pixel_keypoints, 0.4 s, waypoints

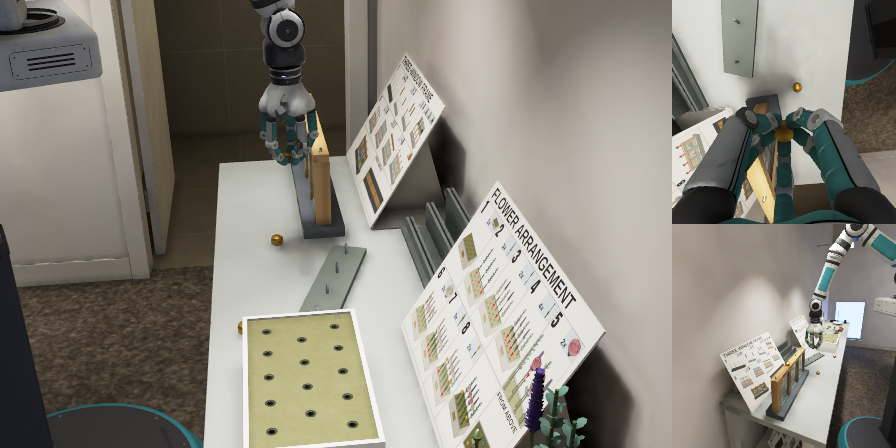R -90 -134 1572, 3 89 45, -56 -36 75, 19, tips 0 -18 146, 17 -5 147, 11 14 147, -10 15 146, -17 -5 146. Base. Camera 784, -2 -89 -45

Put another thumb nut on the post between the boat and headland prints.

R463271543471358550459356535t500510495i484504491m490487491r510489492l515505491 B500500500
